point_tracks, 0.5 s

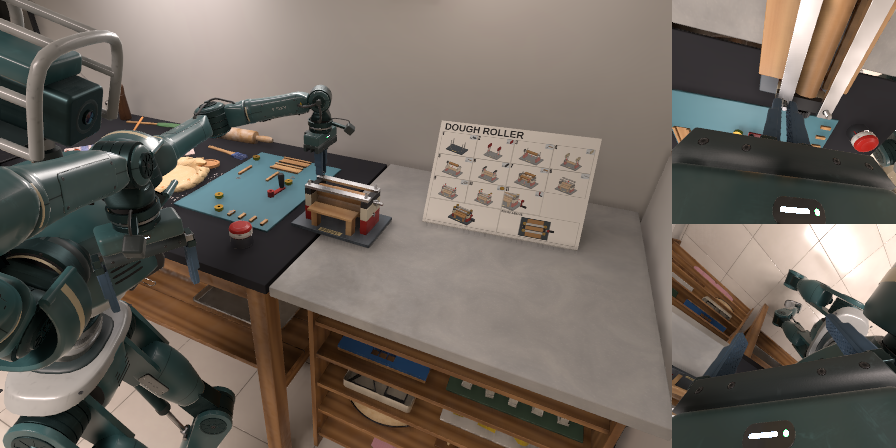R -281 100 675, 0 85 52, -83 29 -47, 110. L -44 -159 1268, -1 85 53, -47 46 -75, 9. Base. Camera 1573, 0 -85 -52
0: (136.6, 221.5, 0.613)
1: (195.8, 273.1, 0.706)
2: (109.8, 302.9, 0.644)
10: (319.5, 129.4, 1.205)
11: (317.6, 170.7, 1.257)
12: (322.4, 167.0, 1.279)
base: (0.000, 0.000, 0.000)

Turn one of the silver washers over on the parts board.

0: (137.0, 221.8, 0.612)
1: (196.1, 273.3, 0.706)
2: (110.2, 303.2, 0.644)
10: (323.3, 131.0, 1.200)
11: (321.5, 172.2, 1.253)
12: (326.1, 168.8, 1.274)
